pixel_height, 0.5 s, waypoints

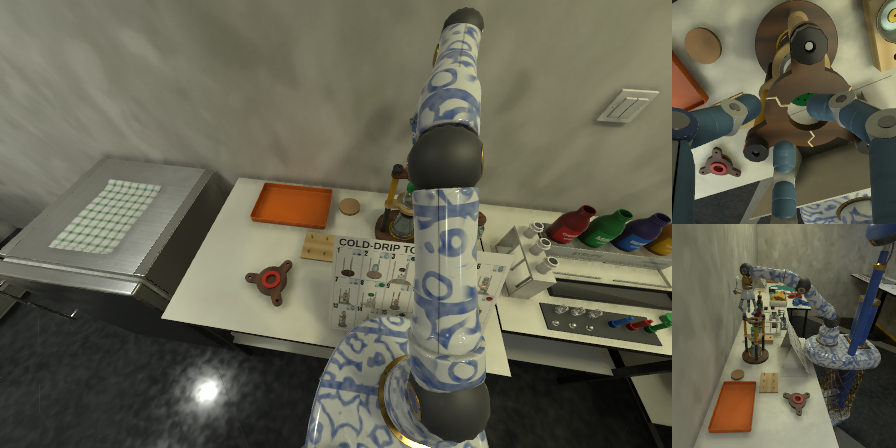R 234 415 573, -1 100 -1, 45 0 -89, 39, tips 0 -27 146, 24 14 146, -24 14 147. Base. Head 8 53. Camera 774, 0 80 60, 100 0 0

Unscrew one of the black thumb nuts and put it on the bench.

R434145339501534499501t500500500i500500500m499500500 B500500500
